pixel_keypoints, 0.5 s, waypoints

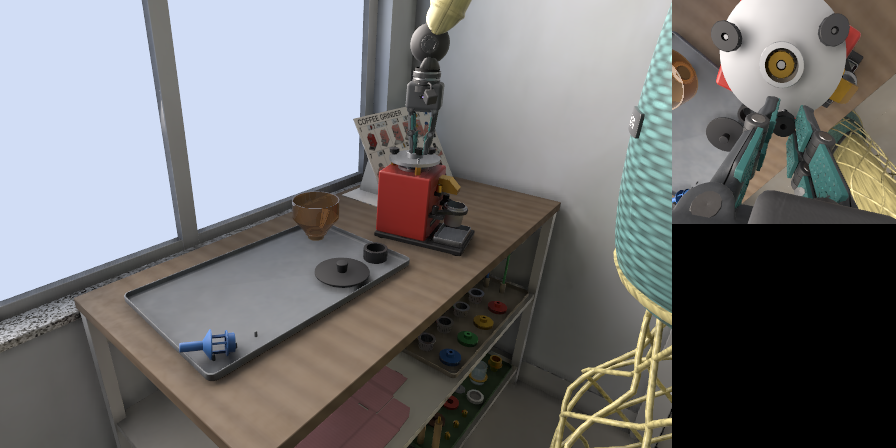R 207 -195 1100, -2 91 41, 95 14 -28, 20. Base. Camera 1327, 1 -91 -42

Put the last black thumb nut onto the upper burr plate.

R587313503577386502589388504 B500500500
